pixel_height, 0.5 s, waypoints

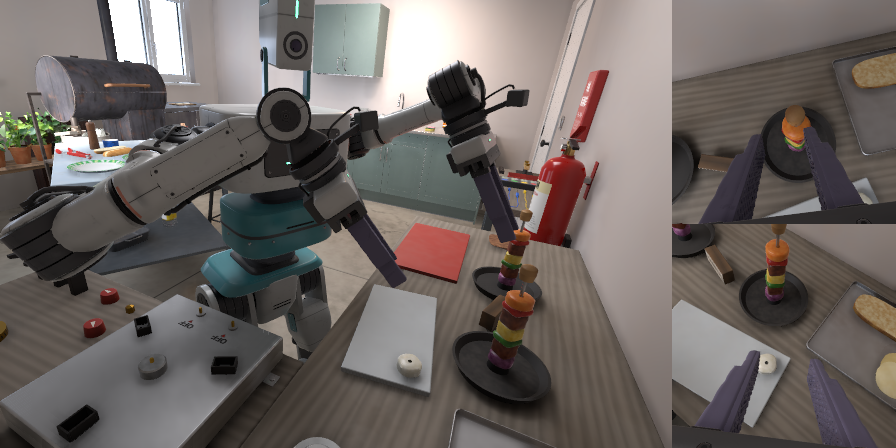R 97 248 444, 61 79 5, 7 0 -100, 50. L 306 214 534, 46 84 -27, -51 0 -86, 42. Base. Camera 490, 3 39 92, 100 -6 0

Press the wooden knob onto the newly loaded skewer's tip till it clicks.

R390265243500500500500 L468201293501500500500 B500500500
